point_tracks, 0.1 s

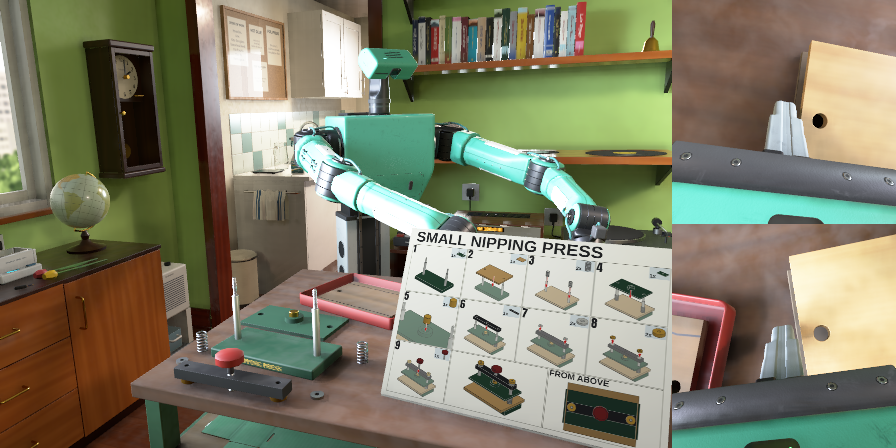R 298 171 1274, 23 69 69, 93 6 -37, 0. L 546 181 1177, -19 92 -35, -93 -5 37, 0. Base. Camera 483, -3 -98 -21
0: (457.3, 263.1, 1.191)
1: (457.0, 295.0, 1.278)
2: (465.6, 295.9, 1.270)
10: (586.5, 254.5, 1.219)
11: (580.1, 305.7, 1.181)
12: (590.2, 306.7, 1.174)
base: (0.000, 0.000, 0.000)

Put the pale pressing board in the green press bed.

0: (461.0, 265.1, 1.189)
1: (460.5, 297.0, 1.275)
2: (469.1, 297.9, 1.268)
10: (582.0, 256.1, 1.224)
11: (575.5, 307.1, 1.186)
12: (585.6, 308.1, 1.179)
